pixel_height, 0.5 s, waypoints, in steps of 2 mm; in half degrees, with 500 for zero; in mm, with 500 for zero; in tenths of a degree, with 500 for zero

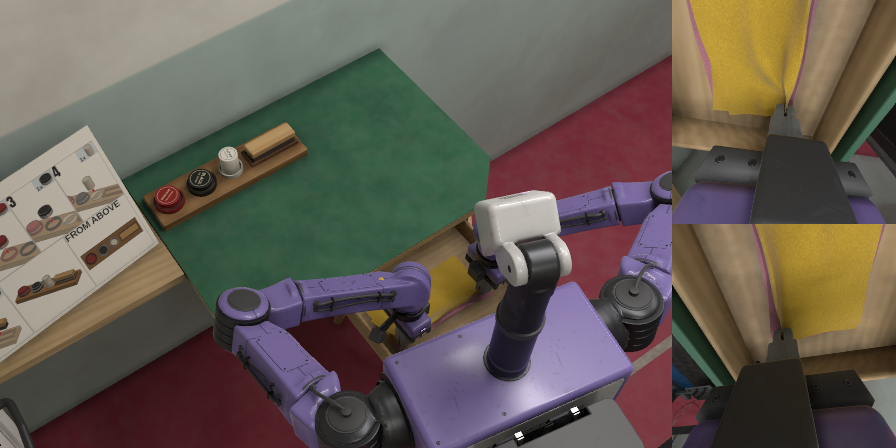R 286 1620 943, 0 100 0, -57 0 82, 2. L 110 1616 821, 0 100 0, 57 0 -82, 3. Base. Camera 2368, -2 82 57, 100 2 0

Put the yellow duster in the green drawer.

R491286388500500501518 L410339384500500500517 B500500500
